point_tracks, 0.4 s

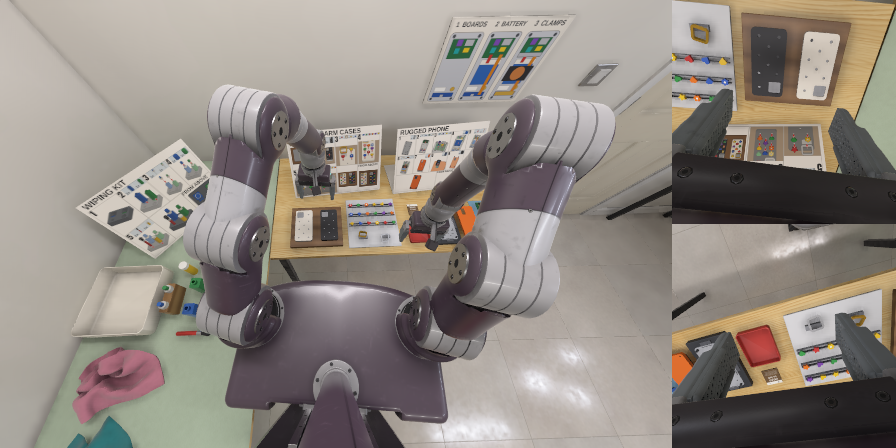R 265 44 726, 0 49 87, -100 -5 3, 94. L -65 -103 771, 0 49 87, -100 -5 3, 94. Base. Camera 1707, 0 -48 -87
0: (430.6, 217.7, 0.622)
1: (434.5, 237.4, 0.725)
2: (399.1, 235.5, 0.728)
10: (313.1, 168.9, 0.666)
11: (299.6, 192.4, 0.772)
12: (332.6, 194.0, 0.769)
base: (0.000, 0.000, 0.000)

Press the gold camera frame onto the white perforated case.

0: (430.8, 217.4, 0.622)
1: (434.7, 237.1, 0.726)
2: (399.3, 235.2, 0.729)
10: (313.6, 168.8, 0.666)
11: (300.0, 192.3, 0.773)
12: (332.9, 193.9, 0.770)
base: (0.030, -0.105, 0.042)
